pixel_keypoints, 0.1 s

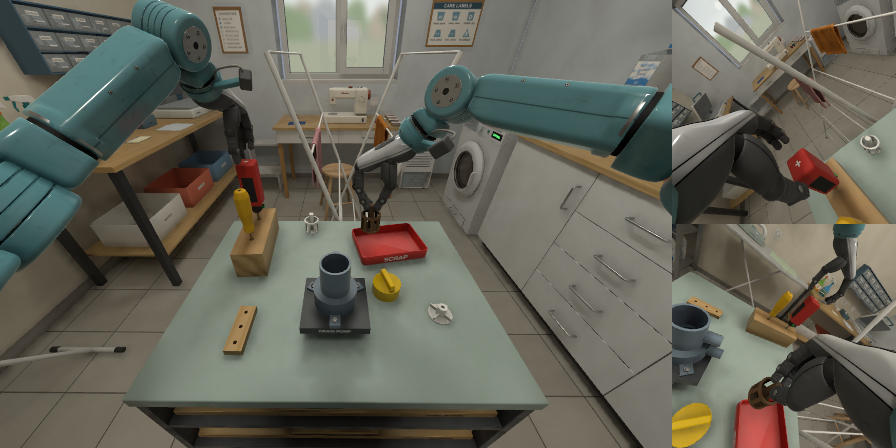R 73 -42 486, 0 82 57, -91 -24 35, 4, tips 15 35 124, 24 54 125, 6 55 125. L -206 -161 524, 0 79 61, 4 61 -79, 64, tips 15 -7 125, 24 -86 126, 6 -86 125. Base. Head 0 35. Camera 1282, 0 -82 -57

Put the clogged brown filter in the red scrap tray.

R545399605542479595535477589t501509497i499495498m500495498 L392301514402404509412381516t500499500i500500500m500500500 B500500500
